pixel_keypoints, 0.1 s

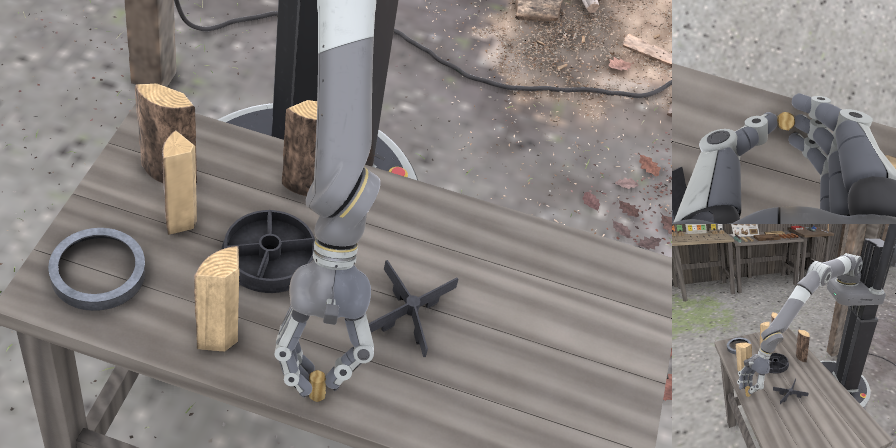R -23 215 1560, -12 93 34, -99 -12 0, 20, tips 0 -20 174, 30 19 177, 0 23 178, -30 19 177. Camera 1369, 8 -65 -75

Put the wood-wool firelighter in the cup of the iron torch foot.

R493592498491708498474705498t500505498i500499500m500492498r500499500
